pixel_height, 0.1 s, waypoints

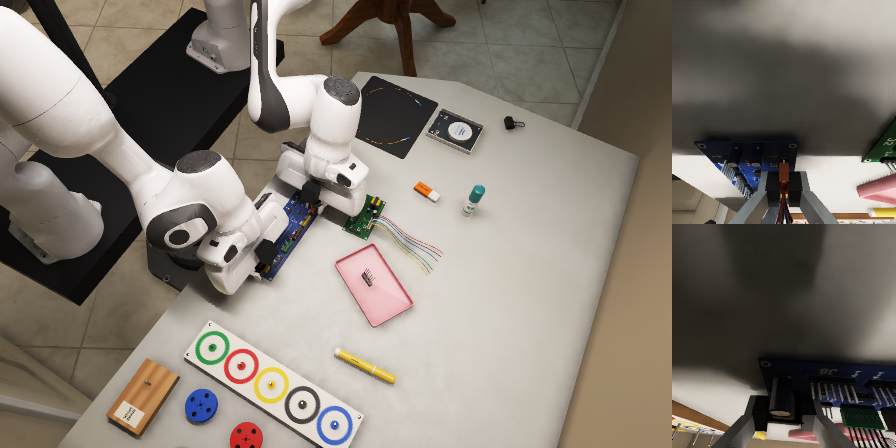R -116 840 371, 30 92 -24, 51 6 86, 25. L -13 830 513, -16 95 -28, 86 0 -51, 7. Camera 859, 3 87 49, 100 -4 0

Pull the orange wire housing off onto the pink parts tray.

R262266013499499502475 L314204031502500499493
